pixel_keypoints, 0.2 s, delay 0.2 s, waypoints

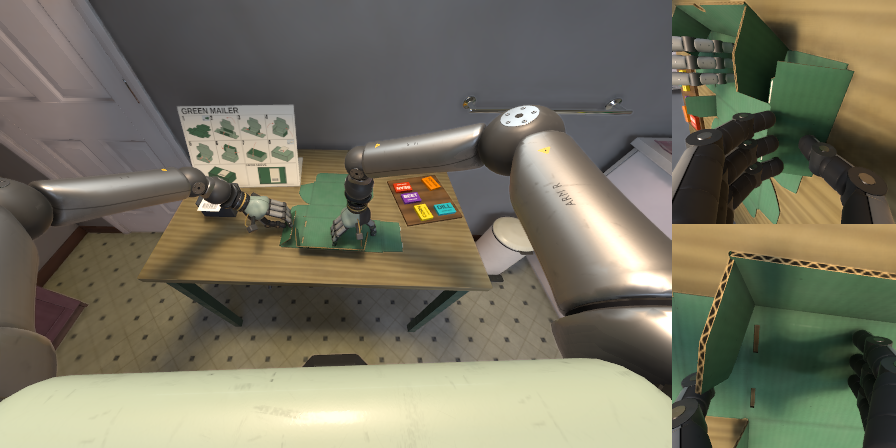R 61 37 772, 0 60 80, -99 11 -8, 120, tips 0 -69 146, 23 69 147, 0 69 147, -23 69 147. L -173 -9 770, 70 36 62, -71 46 53, 18, tips 0 23 146, 23 -17 147, 0 -13 145, -23 -6 142. Base. Camera 1461, 0 -60 -80

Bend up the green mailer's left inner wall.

R520483509538513508495520506t500496499i500496502m500497501r500498500 L415492492445514488448510501t500491498i500523491m500514494r500511495 B499500500
